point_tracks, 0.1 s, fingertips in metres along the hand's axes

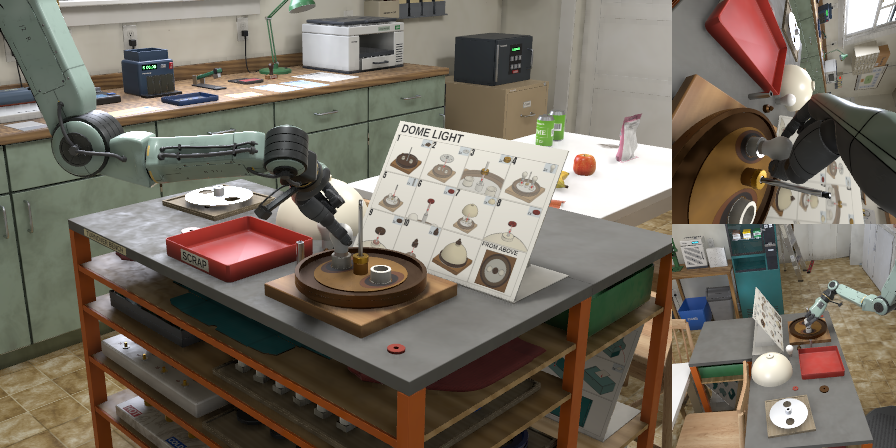R 6 15 1512, 60 69 41, -29 -30 91, 27, tips 20 24 149, 20 87 150, 8 54 76, -13 52 67. Base. Camera 606, -1 -95 -31
0: (299.0, 186.4, 1.462)
1: (341.6, 234.9, 1.491)
2: (334.3, 227.3, 1.534)
3 thumb: (0.020, 0.024, 0.149)
4 index: (0.020, 0.087, 0.150)
5 middle: (0.008, 0.054, 0.076)
6 ring: (-0.013, 0.052, 0.067)
base: (0.000, 0.000, 0.000)

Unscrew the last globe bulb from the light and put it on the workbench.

0: (299.1, 186.4, 1.462)
1: (342.5, 235.8, 1.486)
2: (333.6, 226.5, 1.538)
3 thumb: (0.020, 0.018, 0.149)
4 index: (0.020, 0.094, 0.150)
5 middle: (0.008, 0.053, 0.082)
6 ring: (-0.013, 0.049, 0.074)
